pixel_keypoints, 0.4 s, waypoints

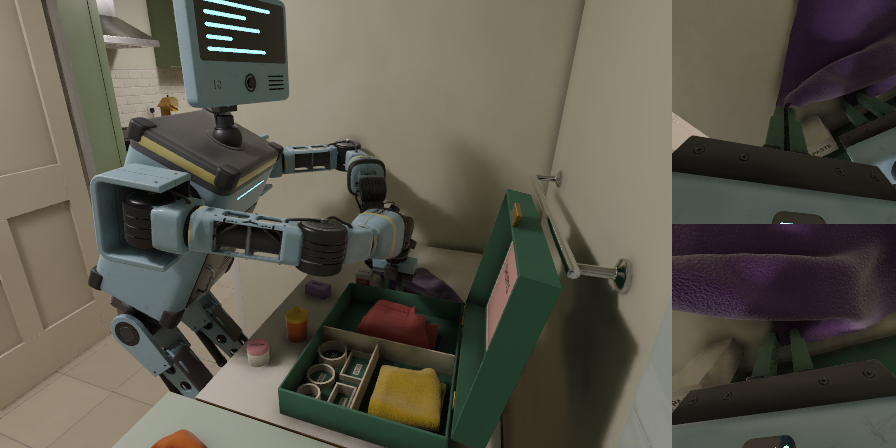R 159 202 1067, 1 93 36, 91 14 -40, 18. L 104 97 1152, 1 93 36, 30 34 -89, 3. Base. Camera 1389, 0 -93 -36

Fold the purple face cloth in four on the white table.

R558551501552607498560609504 L534491500536550496532543503 B500500500
